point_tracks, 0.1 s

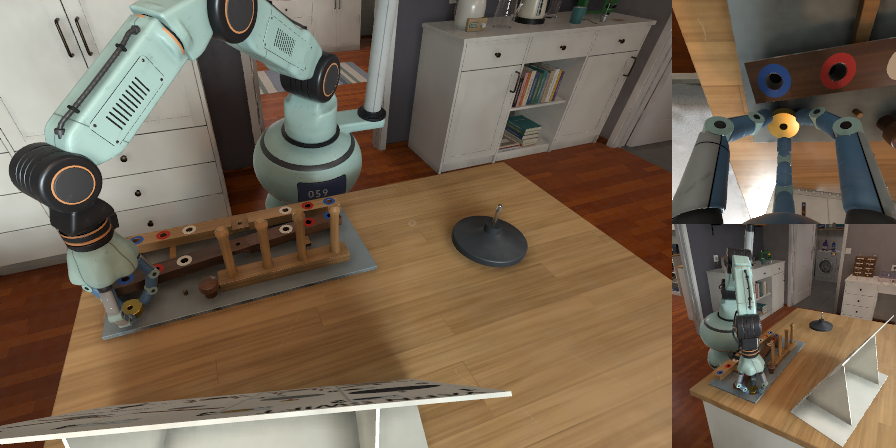R -344 137 615, 0 78 63, 98 12 -16, 31, tips 0 -23 146, 20 12 146, -20 12 145. Base. Camera 515, 0 -78 -63
0: (99.3, 252.8, 0.540)
1: (115.0, 302.7, 0.619)
2: (142.2, 307.5, 0.611)
3: (0.000, -0.023, 0.146)
4: (0.020, 0.012, 0.146)
5: (-0.020, 0.012, 0.145)
base: (0.000, 0.000, 0.000)

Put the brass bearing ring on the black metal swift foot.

0: (99.2, 252.5, 0.539)
1: (118.9, 303.3, 0.617)
2: (138.0, 306.6, 0.612)
3: (0.000, -0.010, 0.140)
4: (0.004, 0.002, 0.138)
5: (-0.004, 0.002, 0.137)
